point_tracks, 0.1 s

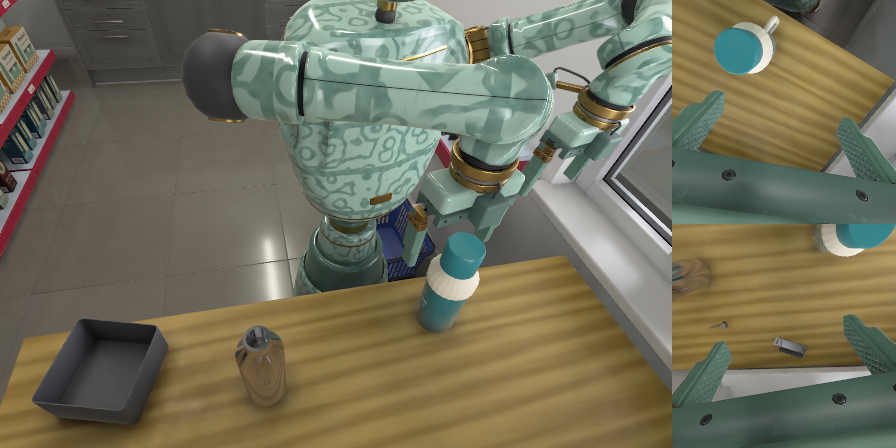R 153 26 521, -5 68 73, 92 -25 30, 110. L 353 -75 636, -12 65 75, 89 -26 37, 110. Base. Camera 817, 5 -68 -73
0: (475.4, 173.6, 0.434)
1: (405.9, 255.4, 0.502)
2: (485.3, 229.7, 0.541)
10: (593.5, 115.9, 0.546)
11: (573.6, 169.7, 0.660)
12: (520.2, 187.0, 0.611)
base: (0.000, 0.000, 0.000)

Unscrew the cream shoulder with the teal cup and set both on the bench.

0: (475.4, 173.6, 0.434)
1: (405.9, 255.3, 0.502)
2: (485.2, 229.7, 0.541)
10: (597.2, 132.6, 0.564)
11: (565.3, 179.2, 0.686)
12: (521.6, 197.2, 0.624)
